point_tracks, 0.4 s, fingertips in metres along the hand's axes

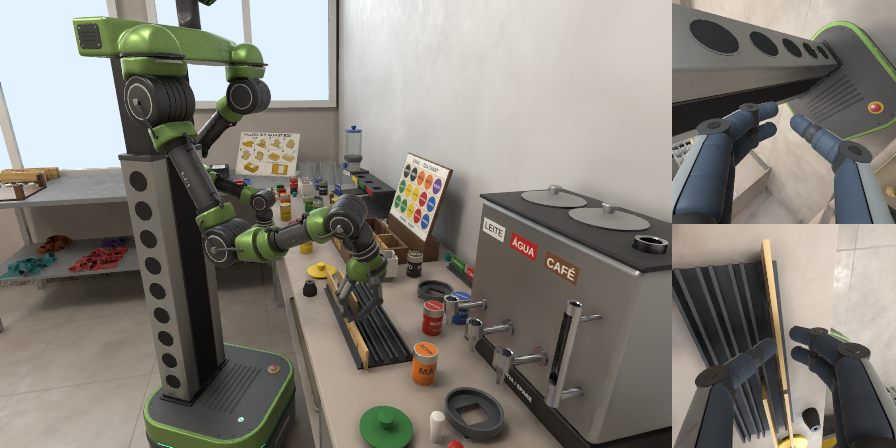R 44 203 886, -21 94 29, -95 -12 -28, 13, tips 0 -16 145, 12 14 147, -12 14 147. L -353 130 1496, -59 81 1, 70 50 51, 12, tips 0 15 145, 12 -14 146, -12 -14 147. Base. Camera 1358, 0 -94 -34
0: (366.3, 264.7, 0.852)
1: (360.9, 312.9, 0.890)
2: (347.5, 312.1, 0.881)
3 thumb: (0.000, -0.016, 0.145)
4 index: (0.012, 0.014, 0.147)
5 middle: (-0.012, 0.014, 0.147)
10: (261.3, 231.6, 1.495)
11: (246.4, 258.8, 1.504)
12: (239.5, 254.9, 1.488)
13 thumb: (0.000, 0.015, 0.145)
14 index: (0.012, -0.014, 0.146)
15 middle: (-0.012, -0.014, 0.147)
base: (0.000, 0.000, 0.000)

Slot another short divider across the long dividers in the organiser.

0: (366.9, 274.8, 0.859)
1: (361.5, 322.2, 0.898)
2: (348.2, 321.5, 0.889)
3 thumb: (0.000, -0.015, 0.145)
4 index: (0.012, 0.013, 0.146)
5 middle: (-0.012, 0.013, 0.146)
10: (261.3, 231.6, 1.494)
11: (246.4, 258.8, 1.504)
12: (239.5, 254.9, 1.488)
13 thumb: (0.000, 0.014, 0.145)
